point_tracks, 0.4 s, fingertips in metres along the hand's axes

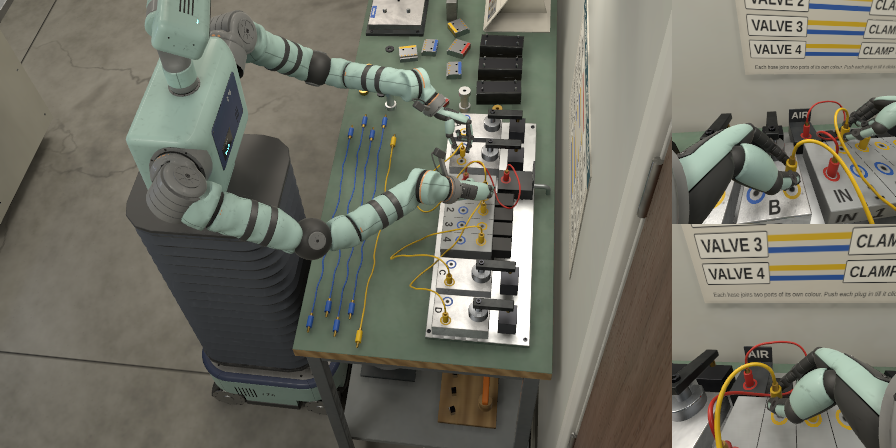R 358 -90 1901, 41 -13 90, 89 29 -36, 3, tips 12 27 104, 13 49 106, 6 37 55. L 315 -187 1981, 15 98 16, -99 14 6, 2, tips 12 -30 105, 13 -52 105, 6 -37 56. Base. Camera 1615, -13 -58 -80
0: (471.4, 190.0, 1.792)
1: (479.3, 184.2, 1.905)
2: (488.5, 186.9, 1.896)
3 thumb: (0.012, 0.027, 0.104)
4 index: (0.013, 0.049, 0.106)
5 middle: (0.006, 0.037, 0.055)
10: (454.7, 100.4, 1.962)
11: (456.2, 148.9, 1.982)
12: (465.1, 147.6, 1.980)
13 thumb: (0.012, -0.030, 0.105)
14 index: (0.013, -0.052, 0.105)
15 middle: (0.006, -0.037, 0.056)
base: (0.000, 0.000, 0.000)

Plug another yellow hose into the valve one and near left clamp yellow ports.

0: (471.4, 192.1, 1.796)
1: (479.9, 186.4, 1.908)
2: (487.8, 188.7, 1.901)
3 thumb: (0.014, 0.033, 0.103)
4 index: (0.014, 0.043, 0.104)
5 middle: (0.006, 0.037, 0.056)
10: (453.8, 102.9, 1.963)
11: (455.8, 151.3, 1.982)
12: (463.7, 150.1, 1.981)
13 thumb: (0.013, -0.035, 0.102)
14 index: (0.014, -0.047, 0.104)
